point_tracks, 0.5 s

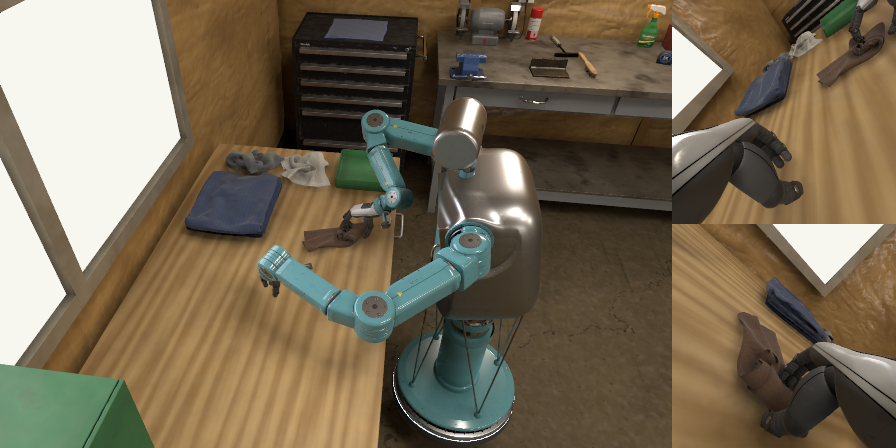R 71 24 1748, -14 72 68, -88 -41 24, 49, tips 15 15 124, 21 79 125, 4 79 125. L -182 181 1463, 0 77 64, 44 57 -69, 31, tips 15 -24 124, 21 -70 125, 4 -70 125. Base. Camera 1979, 1 -77 -64
0: (362.1, 204.1, 1.666)
1: (364.8, 234.3, 1.740)
2: (346.7, 226.0, 1.756)
3: (0.015, 0.015, 0.124)
4: (0.021, 0.079, 0.125)
5: (0.004, 0.079, 0.125)
10: (267.8, 255.9, 1.386)
11: (274.4, 292.5, 1.445)
12: (268.0, 280.7, 1.481)
13: (0.015, -0.024, 0.124)
14: (0.021, -0.070, 0.125)
15: (0.004, -0.070, 0.125)
base: (0.000, 0.000, 0.000)

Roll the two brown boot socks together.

0: (361.7, 204.5, 1.668)
1: (362.7, 233.8, 1.743)
2: (348.2, 227.2, 1.756)
3: (0.016, 0.027, 0.122)
4: (0.021, 0.070, 0.124)
5: (0.004, 0.074, 0.124)
10: (267.8, 256.0, 1.387)
11: (274.4, 292.5, 1.446)
12: (268.0, 280.7, 1.481)
15: (0.004, -0.069, 0.125)
